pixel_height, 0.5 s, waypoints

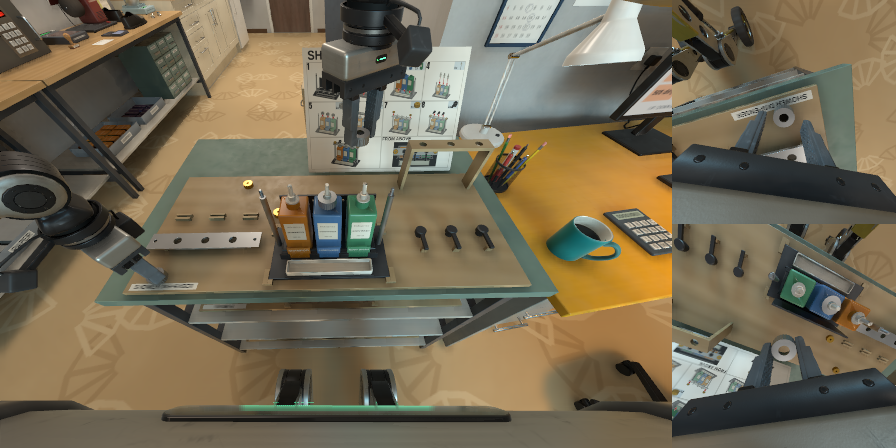R 39 196 342, 0 100 1, -78 0 -62, 31. L -354 381 190, -1 100 0, -88 -1 48, 48. Base. Head 0 52. Camera 432, 0 79 62, 100 0 0

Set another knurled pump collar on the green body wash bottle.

R364177200499465500488 L145268052 B500500500 E501500
